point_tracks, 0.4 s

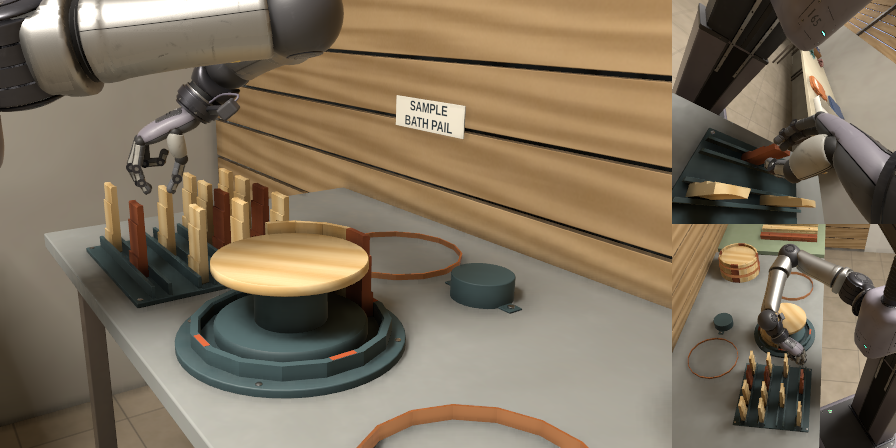R -254 -55 990, -7 96 28, -98 -2 -18, 20, tips 13 23 104, 20 55 105, 5 56 105, -8 34 55. Base. Camera 380, 0 -96 -29
0: (157.7, 100.3, 0.956)
1: (172.3, 185.0, 0.994)
2: (143.6, 184.2, 0.987)
3: (0.013, 0.023, 0.104)
4: (0.020, 0.055, 0.105)
5: (0.005, 0.056, 0.105)
6: (-0.008, 0.034, 0.055)
base: (0.000, 0.000, 0.000)

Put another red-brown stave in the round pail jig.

0: (135.0, 104.5, 0.977)
1: (149.8, 186.7, 1.018)
2: (122.1, 188.0, 0.999)
3: (0.013, 0.022, 0.104)
4: (0.019, 0.055, 0.105)
5: (0.006, 0.056, 0.105)
